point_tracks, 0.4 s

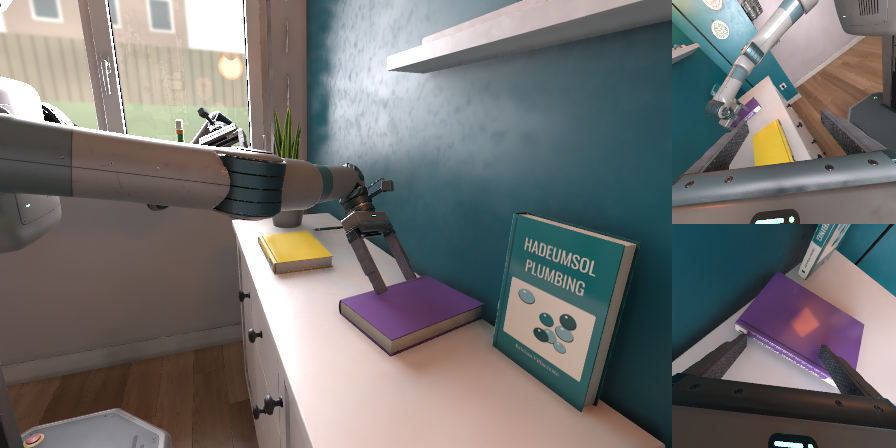R 130 125 754, 41 87 -27, -61 4 -79, 128. L -337 -187 1034, 28 63 -72, -91 41 0, 128. Camera 361, 2 -96 -27
0: (370.9, 232.0, 0.786)
1: (409.9, 275.1, 0.813)
2: (377.7, 286.8, 0.695)
10: (220.0, 141.6, 1.120)
11: (199.3, 170.6, 1.034)
12: (244.5, 150.1, 1.033)

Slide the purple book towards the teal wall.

0: (384.5, 218.5, 0.779)
1: (424.9, 263.5, 0.795)
2: (384.7, 273.6, 0.693)
10: (220.8, 141.8, 1.121)
11: (200.1, 170.9, 1.035)
12: (245.3, 150.4, 1.034)
